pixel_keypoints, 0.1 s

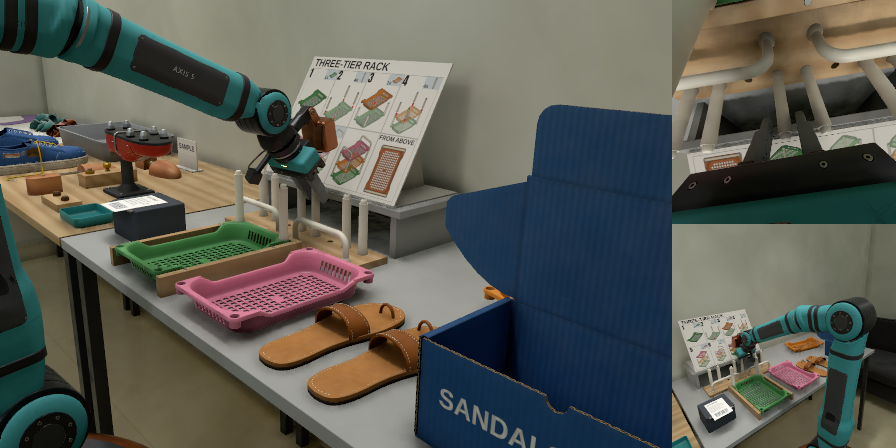R -41 -61 1270, 41 64 65, -72 -21 66, 32. Base. Camera 1195, 1 -96 -29

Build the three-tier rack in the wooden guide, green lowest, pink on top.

R453397502488462502471456502 B500500500
